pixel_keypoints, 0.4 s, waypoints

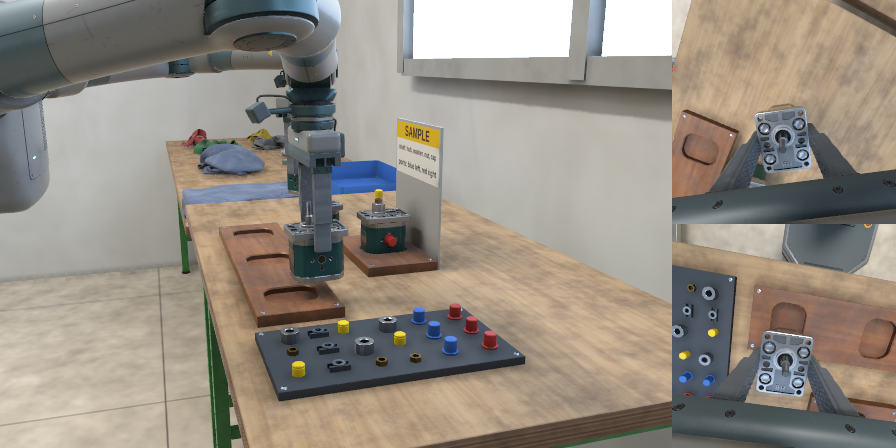R -31 20 988, 2 97 25, -29 -23 93, 67. L -74 -134 1508, 1 97 26, 66 -20 72, 67. Base. Camera 368, -1 -97 -25

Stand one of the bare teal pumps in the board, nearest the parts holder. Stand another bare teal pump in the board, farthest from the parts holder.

R451410489459537494448517486 L438316427448396432433403424 B500500500
